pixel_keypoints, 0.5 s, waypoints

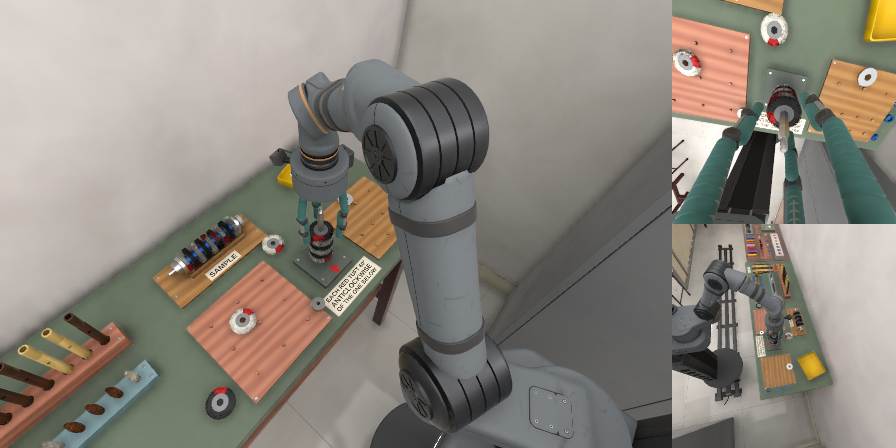R -32 8 736, -2 60 80, -24 -78 58, 65. Base. Camera 726, 2 -60 -80

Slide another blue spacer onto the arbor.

R486389397492476420482442404 B500500500
